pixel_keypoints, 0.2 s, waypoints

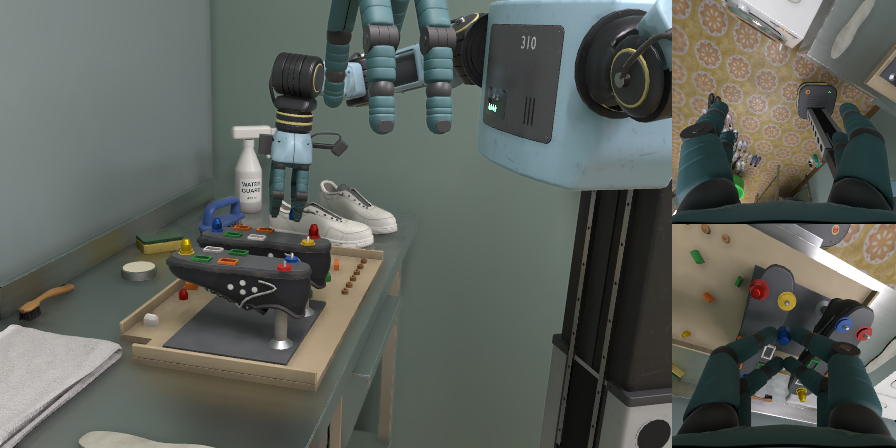R -84 -23 1132, -11 96 27, 16 29 -94, 11, tips 18 -14 130, 19 14 131, -19 6 128, -19 -7 128. L 31 -87 480, -3 96 28, -23 -28 93, 112, tips 19 66 131, 19 -66 131, -19 -66 131, -19 66 131. Base. Camera 1413, 3 -96 -28

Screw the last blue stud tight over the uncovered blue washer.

R454384453444494445450499456t500505498i500490496m500499499r500501499 L552094500 B500500500
